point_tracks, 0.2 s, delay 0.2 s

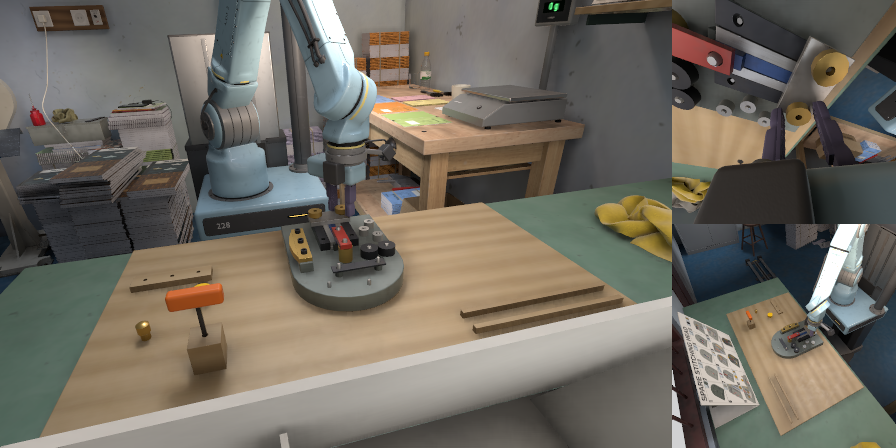R 21 -28 674, 4 90 44, -75 -27 61, 29. Camera 349, -4 -90 -44
0: (344.8, 141.0, 0.621)
1: (357.3, 210.7, 0.659)
2: (336.3, 204.0, 0.689)

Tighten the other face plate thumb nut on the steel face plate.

0: (346.0, 139.0, 0.633)
1: (360.8, 203.0, 0.689)
2: (334.4, 205.8, 0.682)
